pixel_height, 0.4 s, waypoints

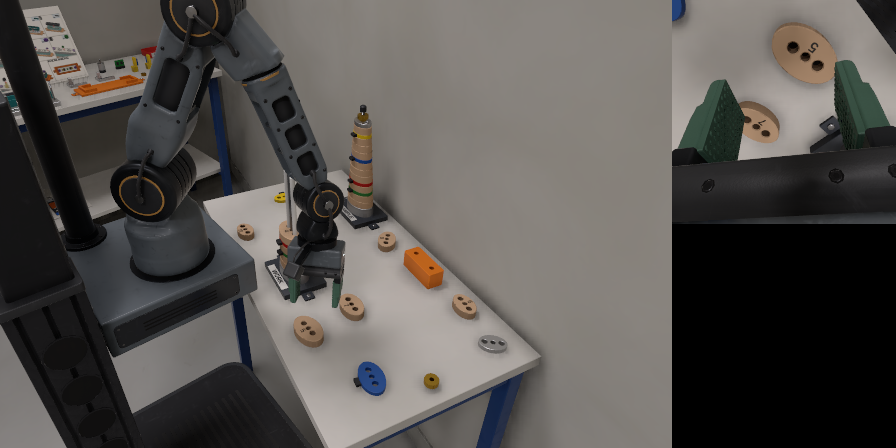R -37 613 674, -4 97 -23, -99 0 17, 66. Base. Camera 723, 0 56 83, 100 0 0

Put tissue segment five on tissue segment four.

R311310075515450501500 B500500500
